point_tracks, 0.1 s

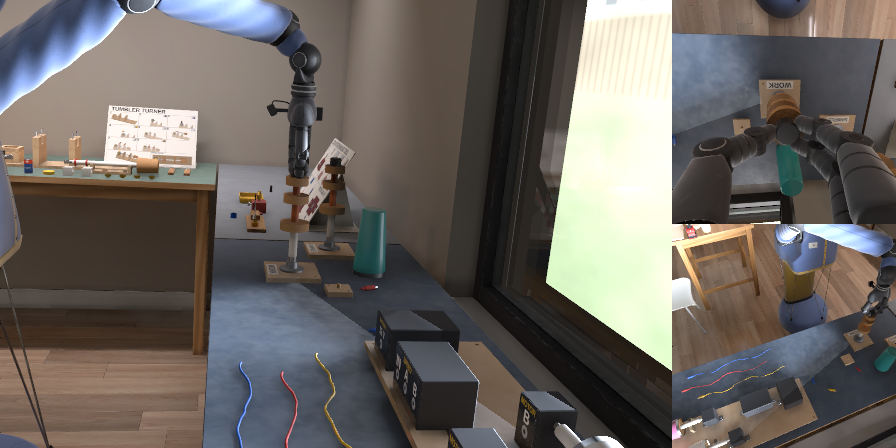R -92 -138 1706, -7 95 29, -9 -30 95, 18, tips 0 -20 175, 15 22 179, -15 19 178. Base. Camera 529, 7 -97 -22
0: (300.8, 118.9, 1.671)
1: (298.3, 169.0, 1.688)
2: (297.7, 165.6, 1.724)
3: (0.000, -0.020, 0.175)
4: (0.015, 0.022, 0.179)
5: (-0.015, 0.019, 0.178)
base: (0.000, 0.000, 0.000)

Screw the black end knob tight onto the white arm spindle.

0: (301.1, 120.5, 1.689)
1: (298.0, 169.8, 1.699)
2: (298.3, 168.7, 1.722)
3: (0.000, 0.008, 0.162)
4: (0.015, -0.004, 0.168)
5: (-0.015, -0.004, 0.168)
